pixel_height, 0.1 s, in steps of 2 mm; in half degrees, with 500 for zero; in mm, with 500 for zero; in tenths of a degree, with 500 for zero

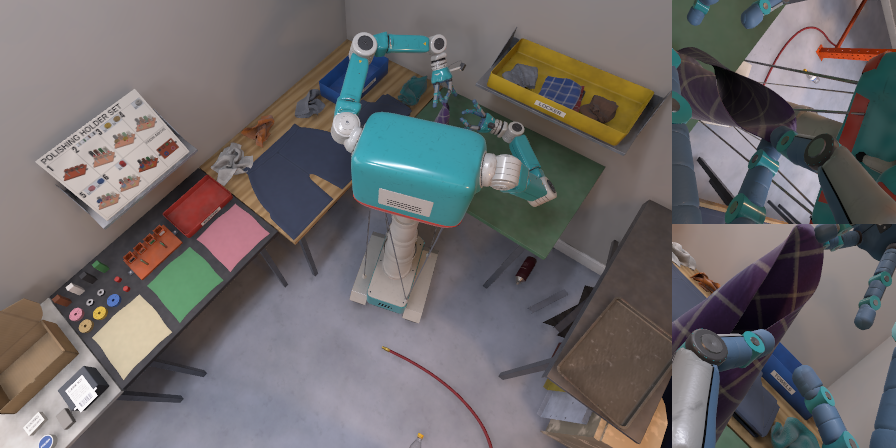R 445 1234 1115, -92 -14 35, 36 0 93, 21, tips 0 -17 123, 94 0 111, 0 17 123, -92 0 112. L 356 1147 1125, 24 75 -62, 73 -56 -40, 0, tips 0 -2 122, 83 0 119, 0 -8 128, -85 0 117. Base. Camera 2350, -7 89 45, 100 8 0

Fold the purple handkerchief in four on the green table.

R461115558500500500501t500499500i503500497m500501500r497500497 Lt500487491i501500500m500529482r500500500 B500500500
